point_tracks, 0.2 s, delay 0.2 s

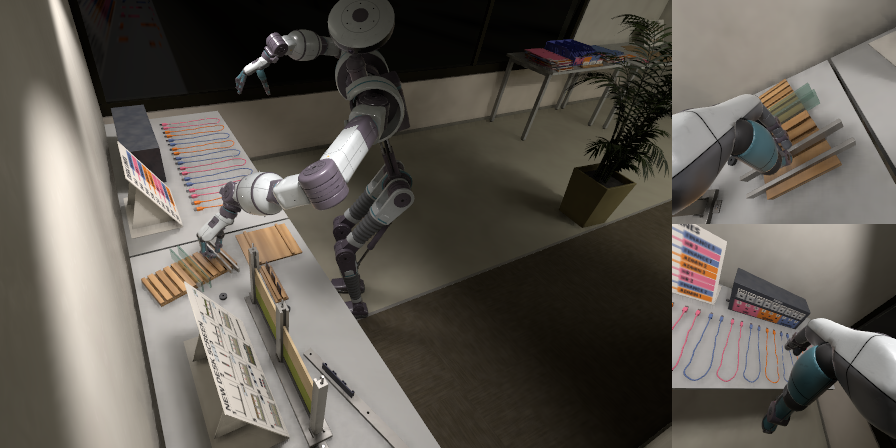R -412 -668 2046, -8 77 63, -100 -3 -9, 119, tips 21 -14 152, 30 130 154, 6 130 155. L -464 102 1553, -5 75 66, 72 -43 55, 2, tips 22 -46 153, 30 -69 154, 6 -69 154. Base. Camera 1150, 8 -77 -63
0: (251.9, 65.6, 1.971)
1: (267.0, 90.8, 2.052)
2: (238.9, 89.1, 2.040)
3: (0.021, -0.014, 0.152)
4: (0.030, 0.130, 0.154)
5: (0.006, 0.130, 0.155)
10: (208.5, 226.2, 1.474)
11: (215.9, 248.4, 1.559)
12: (210.8, 251.1, 1.547)
13: (0.022, -0.046, 0.153)
14: (0.030, -0.069, 0.154)
15: (0.006, -0.069, 0.154)
base: (0.000, 0.000, 0.000)

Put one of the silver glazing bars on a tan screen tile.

0: (251.9, 65.7, 1.971)
1: (267.0, 90.8, 2.052)
2: (238.9, 89.1, 2.040)
3: (0.021, -0.013, 0.152)
10: (208.6, 225.1, 1.465)
11: (215.8, 247.6, 1.549)
12: (211.2, 250.1, 1.538)
13: (0.023, -0.062, 0.148)
14: (0.030, -0.058, 0.150)
15: (0.007, -0.064, 0.152)
